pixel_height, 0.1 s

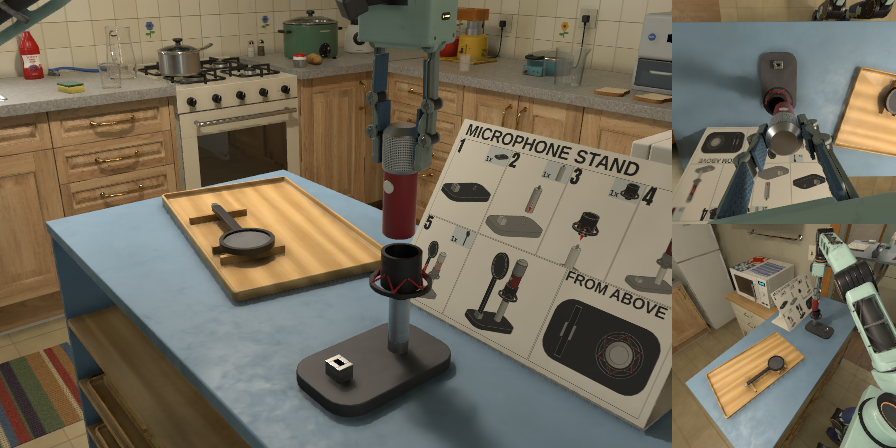R 79 201 742, 0 100 0, -80 -1 60, 45. Base. Camera 490, 0 37 93, 100 0 0

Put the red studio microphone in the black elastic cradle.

R404152287500502499490 B500500500
